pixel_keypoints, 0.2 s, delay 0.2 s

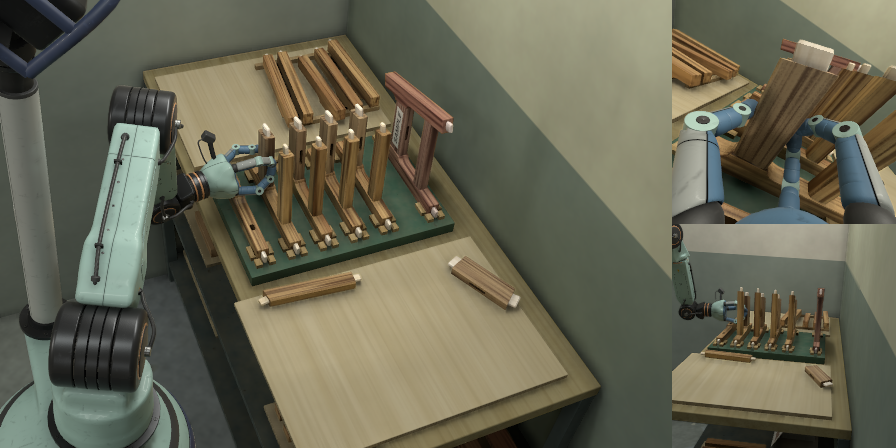R -141 -133 1751, 85 -34 40, 52 65 -56, 35, tips 0 -40 147, 7 17 139, -5 17 138. Base. Camera 1315, 7 -69 -72

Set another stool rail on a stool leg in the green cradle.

R381431499425391501440417498t500495500i504503501m496502501 B500500500
